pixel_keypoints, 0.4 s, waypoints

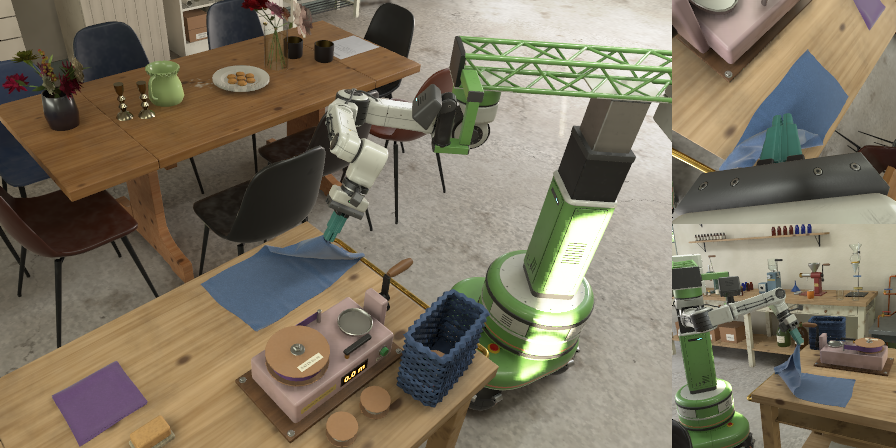R -15 29 1458, -44 86 25, -87 -34 -36, 2. Camera 1966, 5 -78 -63

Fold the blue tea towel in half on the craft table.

R499457481480523473469514476
